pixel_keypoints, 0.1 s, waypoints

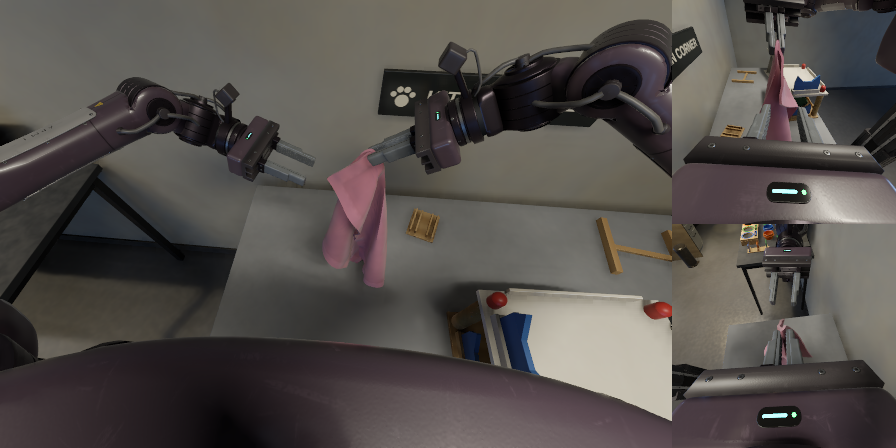R 67 -113 447, -81 21 55, 14 -85 51, 6. L -59 -101 503, 92 39 6, -31 81 -49, 38. Base. Camera 878, 0 -52 -85

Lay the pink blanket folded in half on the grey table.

R615351500539406498540385504 L419382521472440514484408512 B500501500
